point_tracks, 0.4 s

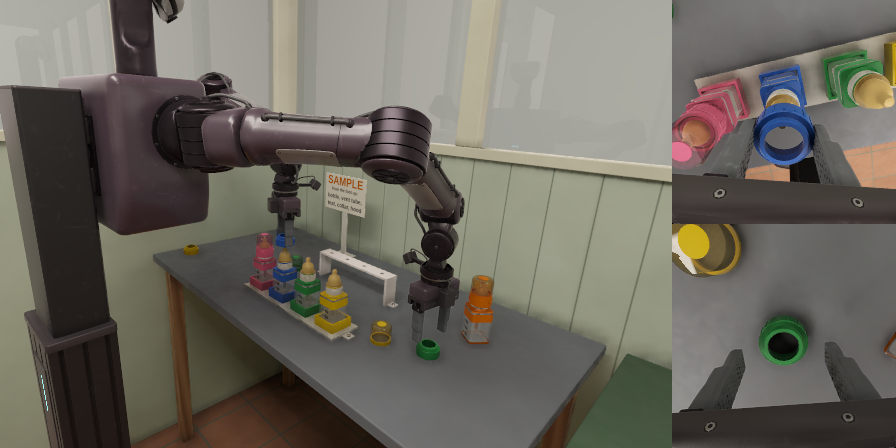R 208 237 883, -4 96 28, 82 -13 56, 70. L -137 39 1079, -4 96 27, 42 26 -87, 49. Base. Camera 518, 4 -96 -27
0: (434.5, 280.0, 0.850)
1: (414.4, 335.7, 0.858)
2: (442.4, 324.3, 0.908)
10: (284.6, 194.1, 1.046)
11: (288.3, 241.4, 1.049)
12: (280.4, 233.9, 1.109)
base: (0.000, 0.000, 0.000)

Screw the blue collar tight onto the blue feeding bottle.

0: (434.8, 280.1, 0.850)
1: (414.6, 335.8, 0.857)
2: (442.7, 324.4, 0.908)
10: (284.4, 205.0, 1.055)
11: (287.6, 251.4, 1.061)
12: (280.7, 244.3, 1.114)
